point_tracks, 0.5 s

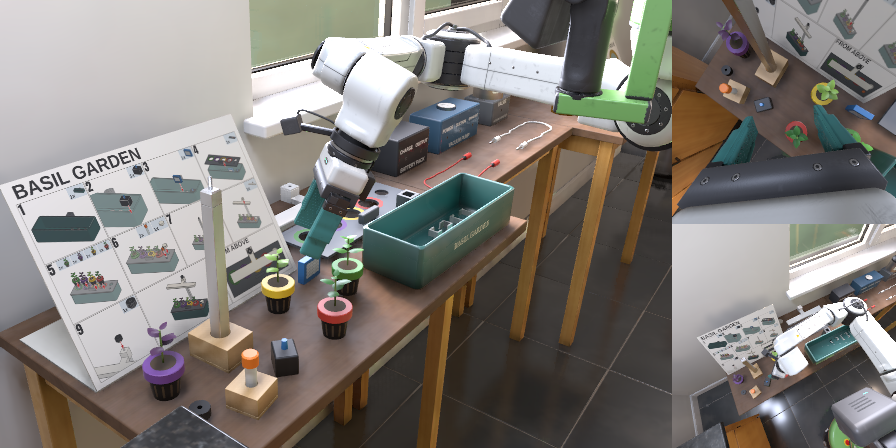R -38 13 926, -44 83 35, -14 -45 88, 80. Base. Camera 604, 2 -90 -44
0: (346.1, 158.6, 0.885)
1: (312.1, 249.1, 0.882)
2: (304.7, 216.6, 0.971)
base: (0.000, 0.000, 0.000)

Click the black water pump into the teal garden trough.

0: (325.5, 235.7, 0.872)
1: (301.1, 328.2, 0.876)
2: (290.0, 294.0, 0.951)
